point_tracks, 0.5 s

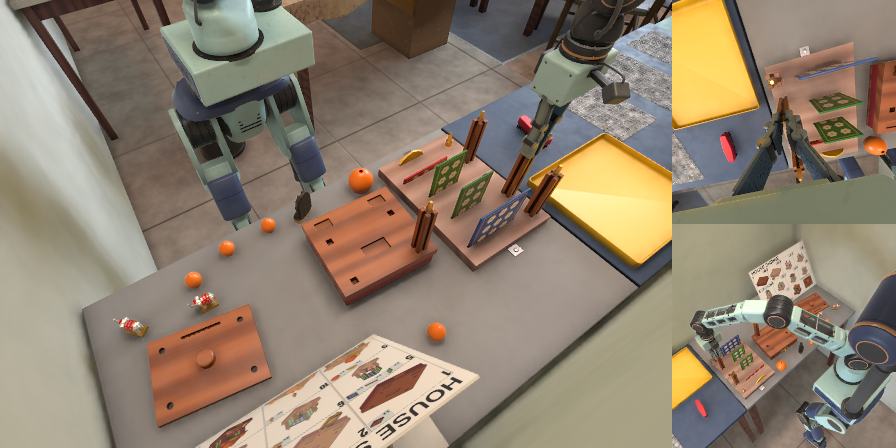R 368 -147 689, 4 58 82, -84 47 -29, 7. Base. Camera 629, -4 -58 -81
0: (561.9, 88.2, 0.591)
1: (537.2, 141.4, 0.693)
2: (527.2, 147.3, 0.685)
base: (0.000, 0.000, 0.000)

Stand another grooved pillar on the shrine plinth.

0: (585.6, 40.8, 0.527)
1: (553.3, 108.0, 0.628)
2: (545.4, 112.5, 0.622)
